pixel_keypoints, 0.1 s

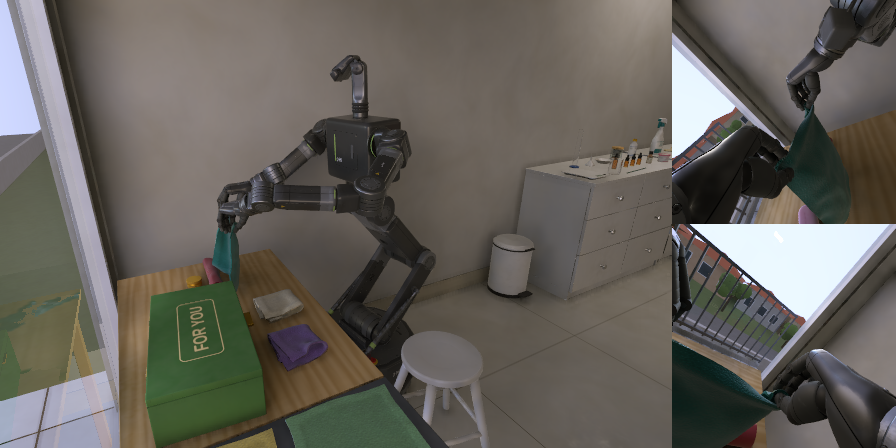R -397 -44 1450, -45 86 23, -88 -38 -30, 0, tips 15 43 122, 24 56 126, 4 55 125, -13 49 122, -27 52 109. L -328 16 1291, -28 79 54, 74 54 -40, 0, tips 17 -44 123, 22 -58 126, 4 -53 124, -13 -51 122, -27 -53 110. Base. Camera 1419, -1 -94 -35

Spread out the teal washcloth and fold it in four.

R405441505396487506390484506t504525487i495483493m501493496r500500500l500500500 L408465507404514507400509507t501476488i498518492m500505497r500499500l500500500 B500500500
